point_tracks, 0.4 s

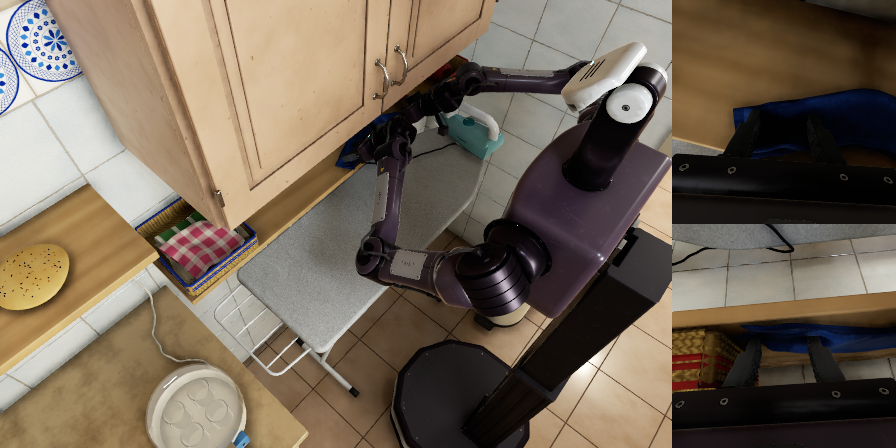R 197 -336 1458, -51 4 86, -68 60 -43, 49. L 45 -210 1369, -57 12 81, 54 -69 48, 49. Base. Camera 2140, -2 -58 -81
0: (424.4, 104.7, 1.354)
1: (405.3, 109.1, 1.473)
2: (391.5, 120.2, 1.443)
10: (376.9, 140.2, 1.271)
11: (356.6, 143.7, 1.386)
12: (344.0, 158.3, 1.352)
base: (0.000, 0.000, 0.000)

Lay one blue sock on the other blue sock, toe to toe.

0: (427.6, 107.2, 1.353)
1: (408.5, 111.6, 1.471)
2: (394.7, 122.9, 1.442)
10: (379.2, 141.7, 1.269)
11: (358.6, 145.1, 1.383)
12: (346.1, 159.8, 1.349)
